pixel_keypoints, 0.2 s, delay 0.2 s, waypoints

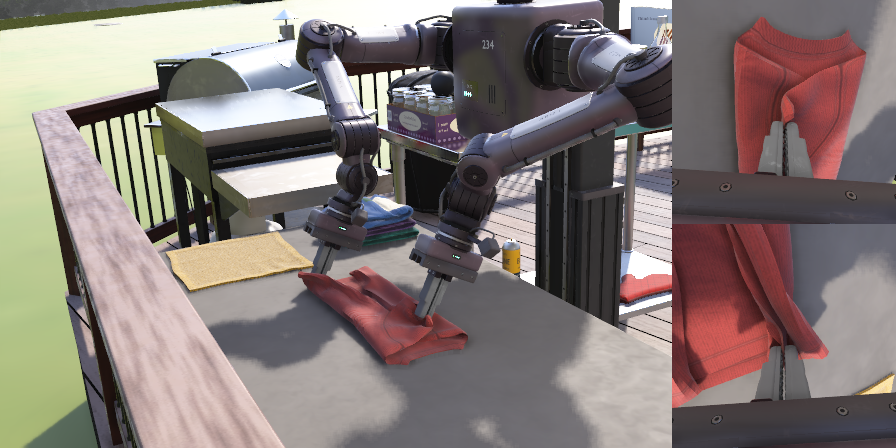R -36 101 1515, -36 93 10, -85 -28 -45, 2. L 150 147 1302, -37 93 10, -85 -29 -45, 2. Base. Camera 1375, -7 -95 -30

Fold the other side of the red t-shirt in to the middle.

R506488501487574500480571502 L614530500583626501591630499 B500500500
